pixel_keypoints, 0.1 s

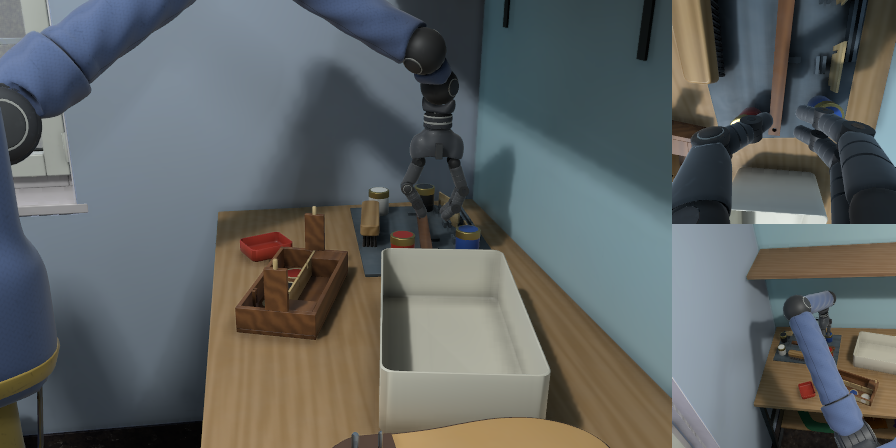R 212 -33 1539, 0 94 33, 100 0 -3, 28, tips 0 -26 177, 15 25 178, -15 25 178. Base. Camera 616, -1 -94 -34

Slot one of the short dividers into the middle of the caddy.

R620397524605476524630475525t500500500i500500500m500500500 B500500500
